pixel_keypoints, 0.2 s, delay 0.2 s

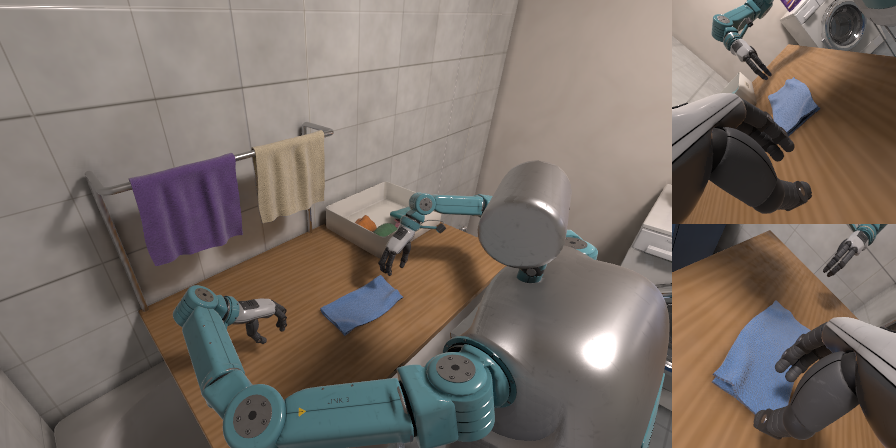R 191 141 1072, -1 87 49, -80 28 -52, 46, tips 15 16 125, 21 77 125, 4 77 125. L -161 271 834, 19 76 62, -76 51 -40, 36, tips 15 -21 124, 21 -72 125, 4 -72 125. Base. Camera 762, -1 -86 -51

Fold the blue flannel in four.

R557524498562565501546578496t500500500i500500500m500500500 L419616500427669502444650498t500500499i500500500m500500499 B500500500
